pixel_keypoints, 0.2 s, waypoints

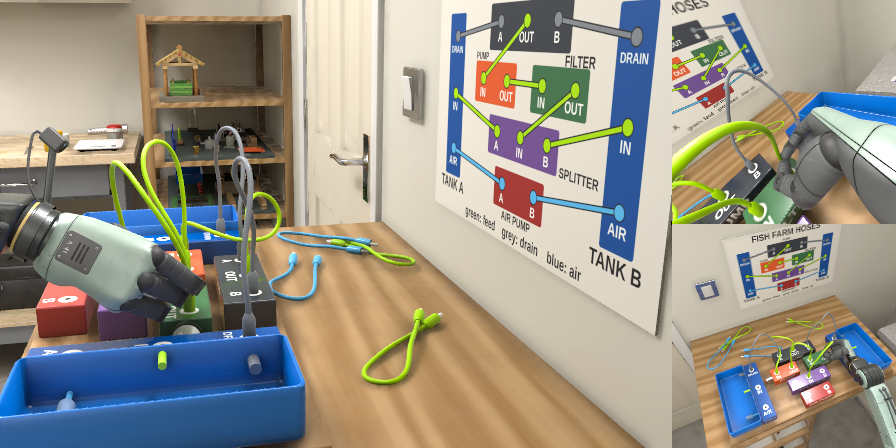R -169 70 841, 54 37 75, 71 27 -65, 0, tips 22 46 129, 25 63 131, 9 54 75, -14 52 67. Base. Camera 371, 0 -97 -25

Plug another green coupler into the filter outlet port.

R276551505350600505360608505t504526482i506477482m500500500r500499501 B500500500
